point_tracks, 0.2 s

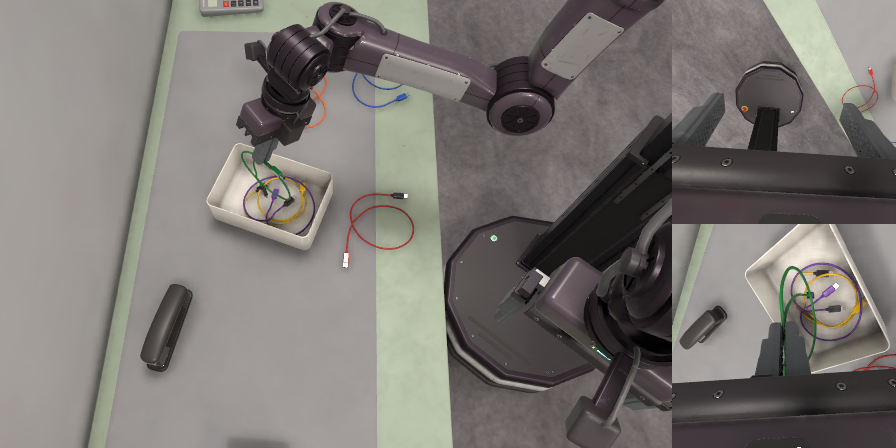R -122 -115 878, -35 52 78, 70 -41 59, 3. L 207 118 491, 0 39 92, -76 -59 25, 110. Camera 945, 0 -39 -92
0: (280.5, 102.5, 0.785)
1: (255.6, 155.7, 0.872)
2: (266.4, 151.2, 0.885)
10: (626.4, 322.4, 0.380)
11: (500.9, 306.5, 0.507)
12: (623.9, 399.0, 0.474)

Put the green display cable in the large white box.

0: (269.3, 122.2, 0.811)
1: (256.6, 170.0, 0.908)
2: (266.1, 165.0, 0.917)
10: (626.0, 322.5, 0.380)
11: (500.5, 306.5, 0.507)
12: (623.4, 399.1, 0.475)
